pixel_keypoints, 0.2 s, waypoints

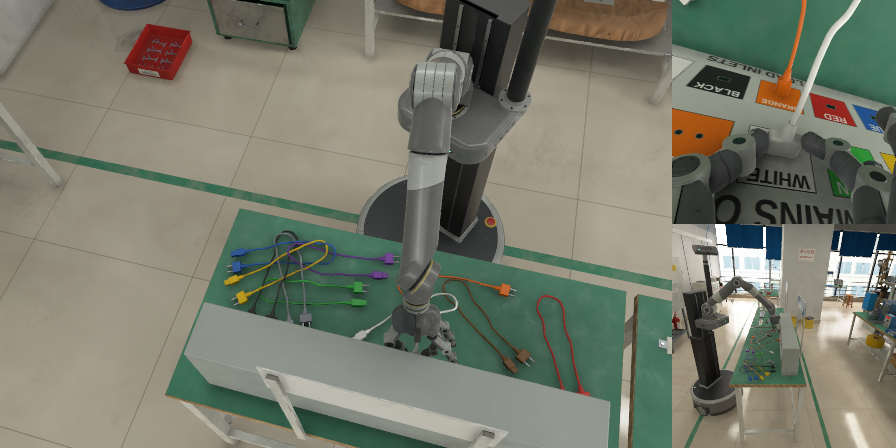R 193 315 1520, 6 74 67, 100 -2 -7, 29, tips 0 -26 174, 30 94 176, 0 27 178, -30 94 177. Base. Camera 2471, -5 -49 -87

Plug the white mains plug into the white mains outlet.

R578641500570687499584687500t500504499i500499501m500492498r500500500 B500500500
